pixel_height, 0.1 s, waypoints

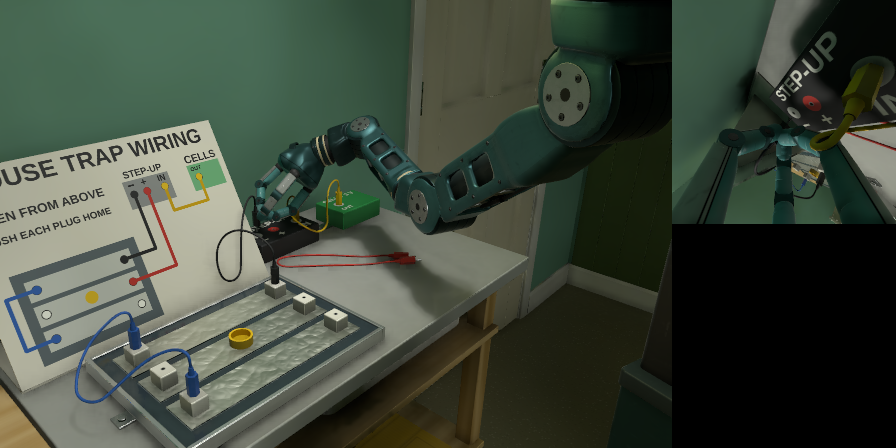R -138 429 1032, -62 67 -41, 72 28 -63, 0, tips 0 -11 151, 0 0 146, -10 6 151. Camera 510, 0 40 92, 100 0 0

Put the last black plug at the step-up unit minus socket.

R263214080t500510495i495498497m513492492
